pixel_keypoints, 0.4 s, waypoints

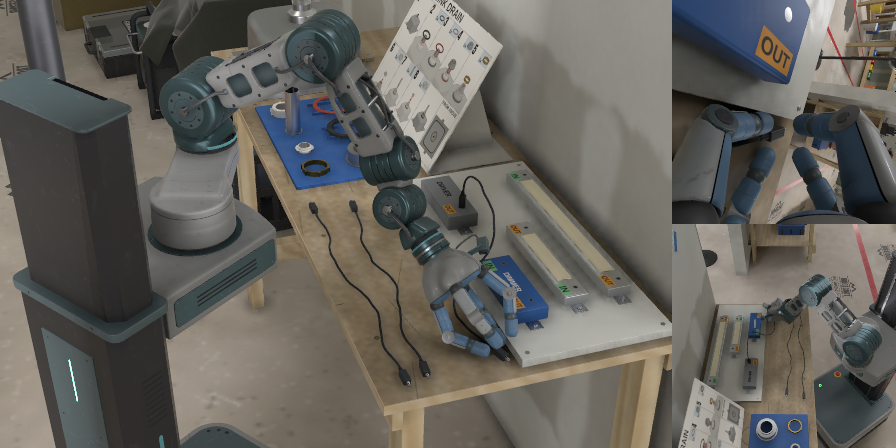R 253 180 1695, 57 80 -17, -23 -5 -97, 35, tips 0 -28 158, 26 0 158, 0 26 157, -26 0 157. Base. Camera 1092, -2 -85 -53

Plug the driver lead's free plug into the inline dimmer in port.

R607584494653673494652675496t500501499i500500500m500500500r499500501 B500500500
